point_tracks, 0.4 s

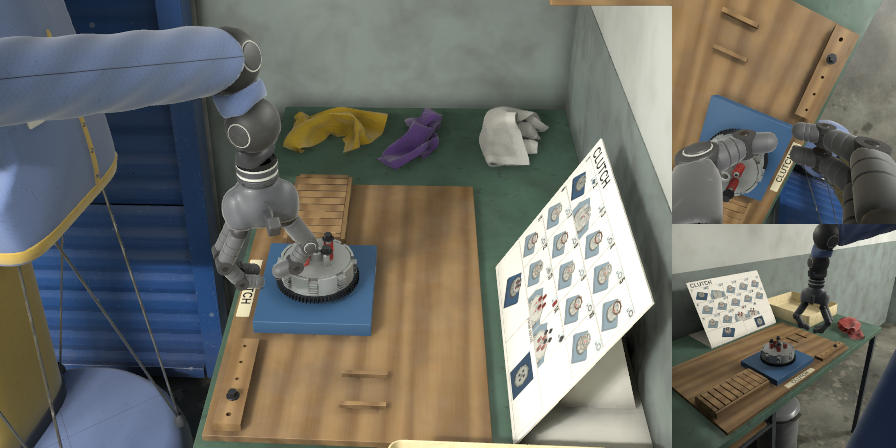R -104 82 1445, 4 83 56, -96 18 -19, 15, tips 0 -19 159, 15 18 161, -15 18 160. Base. Camera 1805, -3 -83 -56
0: (260.4, 211.2, 1.378)
1: (278.1, 274.9, 1.448)
2: (255.6, 279.2, 1.441)
3: (0.000, -0.019, 0.159)
4: (0.015, 0.018, 0.161)
5: (-0.015, 0.018, 0.160)
base: (0.000, 0.000, 0.000)

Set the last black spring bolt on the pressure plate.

0: (229.6, 271.2, 1.318)
1: (249.7, 335.9, 1.386)
2: (225.6, 339.1, 1.382)
3: (0.000, -0.020, 0.159)
4: (0.015, 0.018, 0.160)
5: (-0.015, 0.018, 0.161)
